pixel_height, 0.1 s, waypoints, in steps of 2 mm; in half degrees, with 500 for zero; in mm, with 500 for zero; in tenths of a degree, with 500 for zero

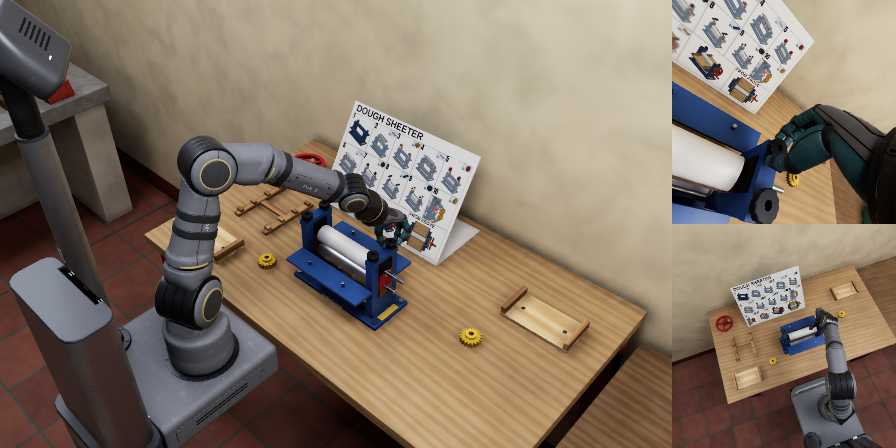R 90 1012 1162, 0 100 0, 86 0 51, 23, tips 13 21 105, 18 56 106, 4 56 106. Base. Camera 2015, -2 64 77, 100 3 0

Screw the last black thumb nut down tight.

R389241500500525500482t503530488i499481493m500491496 B500500500
